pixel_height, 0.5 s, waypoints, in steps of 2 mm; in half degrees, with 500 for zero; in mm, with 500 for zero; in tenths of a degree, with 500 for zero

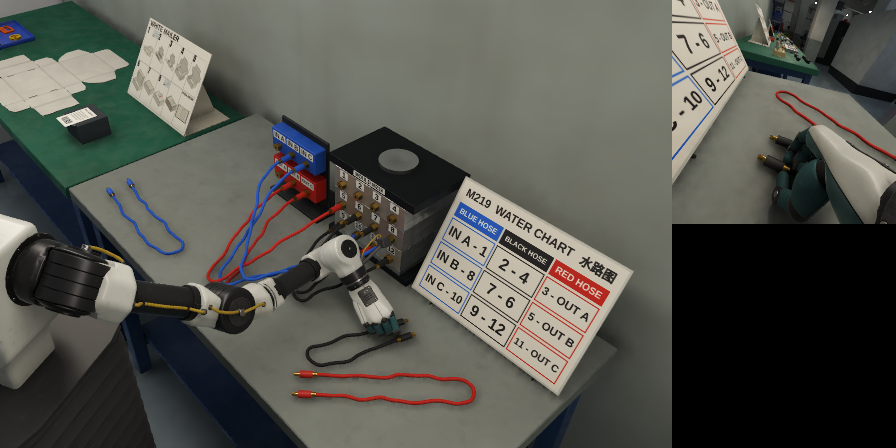R 143 1161 1028, 38 92 7, 37 -8 -93, 4, tips 18 33 106, 18 61 107, 7 44 74, -10 40 66, -22 39 59. Base. Camera 2010, 1 64 77, 100 -1 0

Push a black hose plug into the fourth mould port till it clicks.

R391327423500500500496t500503500i500498501m500500501r500500501l500500500 B500500500
